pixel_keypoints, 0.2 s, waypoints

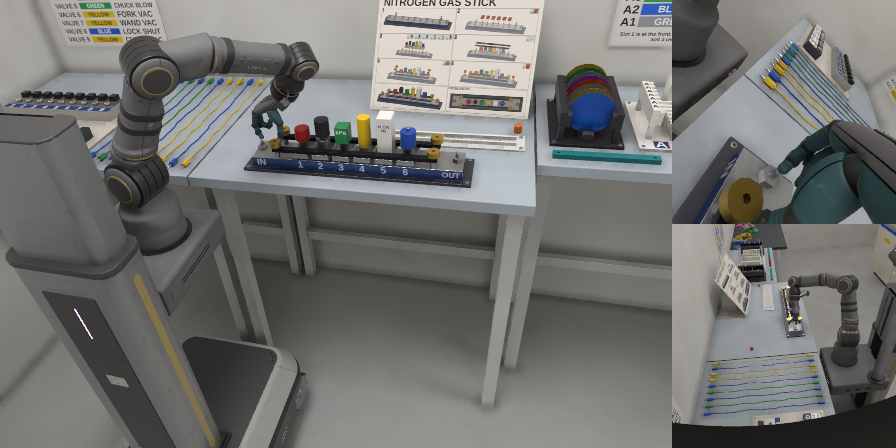R -158 -209 1239, 9 78 62, -90 -21 39, 24, tips 12 14 104, 12 65 105, 6 36 62. Base. Camera 1509, -9 -78 -62

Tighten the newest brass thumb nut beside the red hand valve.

R428304484446377484428372486t501499500i500500500m500500499 B500500500
